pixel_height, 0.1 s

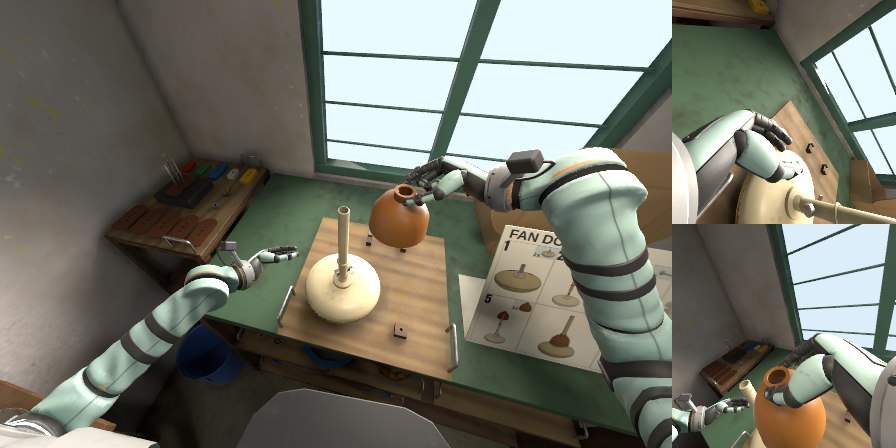R 112 256 306, -86 51 -1, -1 0 100, 17, tips 13 18 104, 13 58 105, 6 37 53. L -111 486 352, 96 7 27, 26 -60 -75, 26, tips 13 -20 105, 18 -59 105, 3 -58 105. Base. Camera 641, -1 74 68, 100 1 0

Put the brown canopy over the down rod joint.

R386171418500492501485t501516496i502484496m500500500 L292252154500500501501t500500500i500500500m500500500 B500500500
